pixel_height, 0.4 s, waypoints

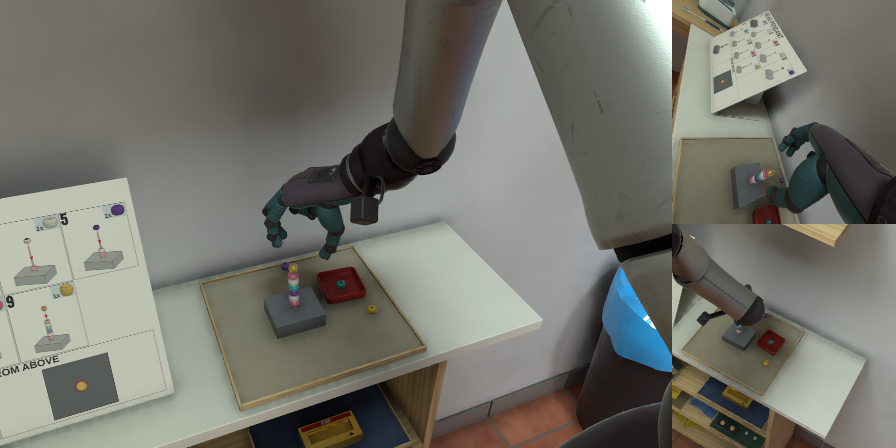R -35 451 595, -11 98 15, -94 -15 30, 51, tips 15 14 124, 24 80 125, 6 80 125, -10 40 66, -21 39 59. Camera 630, 1 57 82, 100 -2 0

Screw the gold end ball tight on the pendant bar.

R317244210524521519501t500499500i500500500m500500500r500500500l500500500
